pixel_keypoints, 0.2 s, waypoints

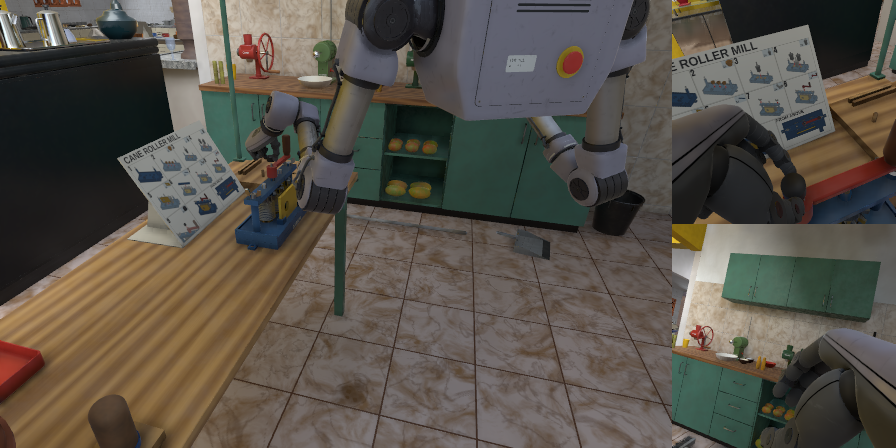R 464 -410 1277, -42 29 86, 18 -90 39, 29, tips 15 24 125, 22 69 125, 5 69 125, -13 69 121, -33 70 110. L -202 -202 1237, 18 60 78, 95 10 -29, 9, tips 15 -30 124, 22 -63 125, 5 -45 63, -12 -43 56, -28 -40 51. Base. Camera 645, 1 -88 -48

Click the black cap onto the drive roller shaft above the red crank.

R676269500646311502646297499t500500500i500500500m500500500r500499500l500500500 L420355502436402503430401500t502492498i500507498m500500500r500500500l500500500
